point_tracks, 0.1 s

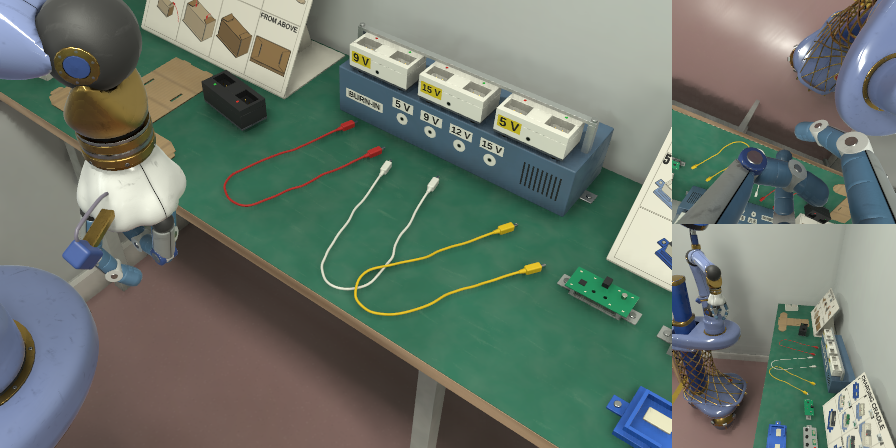R -174 41 721, 2 70 72, -73 -48 48, 31, tips 0 28 102, 18 11 147, -18 11 147. Base. Camera 877, -1 -70 -72
0: (127.0, 173.4, 0.635)
1: (170.5, 279.6, 0.709)
2: (137.9, 252.9, 0.733)
3: (0.000, 0.028, 0.102)
4: (0.018, 0.011, 0.147)
5: (-0.018, 0.011, 0.147)
base: (0.000, 0.000, 0.000)

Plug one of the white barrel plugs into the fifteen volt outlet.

0: (128.0, 174.0, 0.635)
1: (171.3, 280.2, 0.709)
2: (138.3, 253.2, 0.733)
3: (0.000, 0.028, 0.103)
4: (0.019, 0.011, 0.147)
5: (-0.019, 0.011, 0.147)
base: (0.039, -0.036, 0.021)
